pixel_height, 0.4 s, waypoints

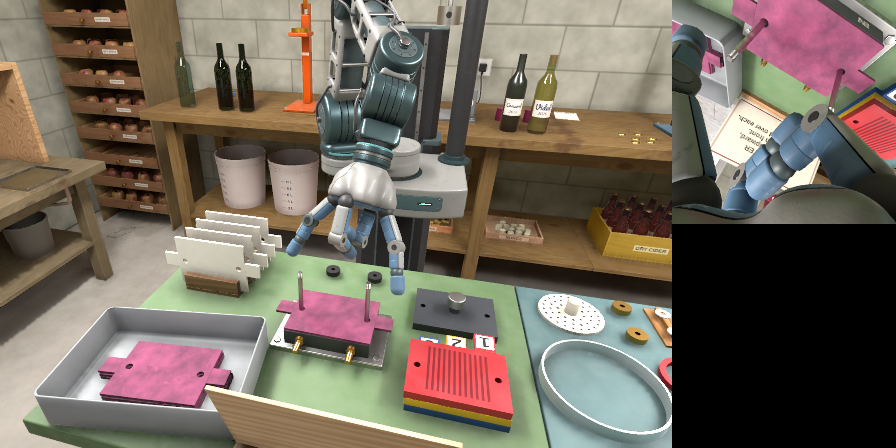R 14 360 531, -26 87 -42, 85 -1 -53, 160, tips 0 -95 157, -23 0 97, 0 94 157, 14 0 130. Base. Camera 510, 0 48 88, 100 -1 0

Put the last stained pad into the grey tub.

R333300073500501500500i499500501m500500500r502500498 B500500499
